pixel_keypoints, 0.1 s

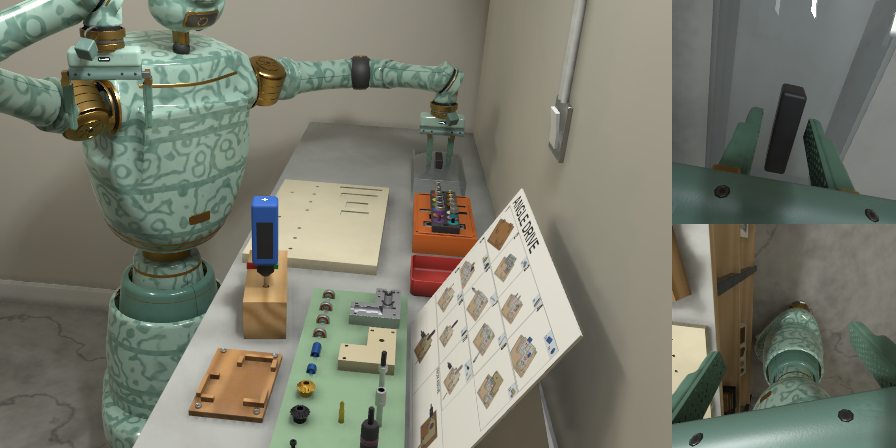R -378 -174 1150, -4 92 40, -97 6 -22, 110. L 268 -166 1781, -3 92 39, -99 -7 9, 38. Base. Camera 631, 4 -91 -40

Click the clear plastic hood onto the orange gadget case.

R269237500 L605337500597403499605404501 B500500500
